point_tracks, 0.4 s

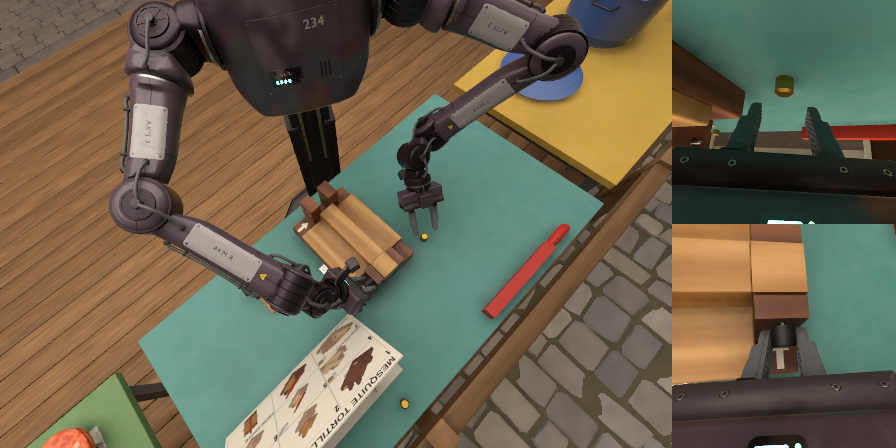R 78 158 803, 61 3 79, 65 56 -52, 25. L 252 11 880, 26 89 37, 96 -29 5, 46. Base. Camera 880, -8 -40 -91
0: (337.3, 290.5, 0.708)
1: (359.5, 278.5, 0.815)
2: (371.5, 290.0, 0.792)
10: (417.7, 187.2, 0.835)
11: (435.2, 223.4, 0.881)
12: (413.3, 230.3, 0.878)
base: (0.000, 0.000, 0.000)

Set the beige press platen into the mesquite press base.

0: (338.8, 288.6, 0.709)
1: (364.0, 279.9, 0.809)
2: (369.5, 285.0, 0.799)
10: (417.3, 188.5, 0.841)
11: (434.8, 224.6, 0.887)
12: (412.9, 231.4, 0.884)
